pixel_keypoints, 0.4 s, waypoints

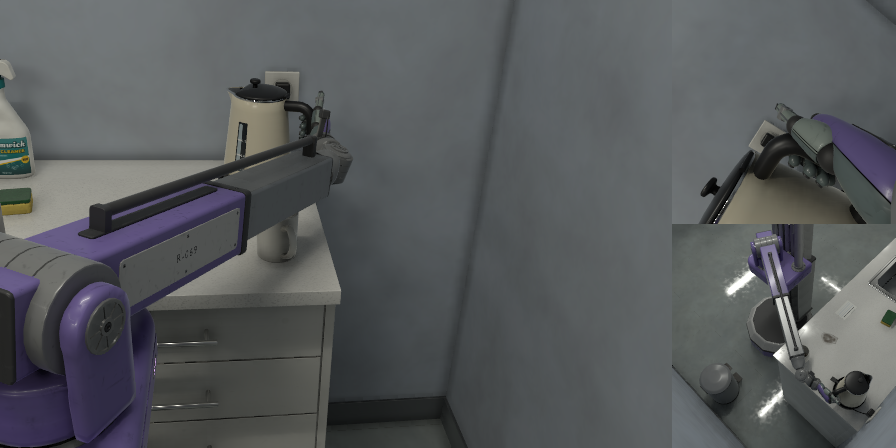R -100 -249 1561, -80 -41 44, 57 -29 77, 0, tips 65 96 79, 21 36 77, 5 32 69, -11 30 66, -28 40 71. Camera 1585, 6 -89 -45

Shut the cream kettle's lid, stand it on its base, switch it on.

R497369502452339502458338502t500500500i500500494m500500495r500501497l500500499
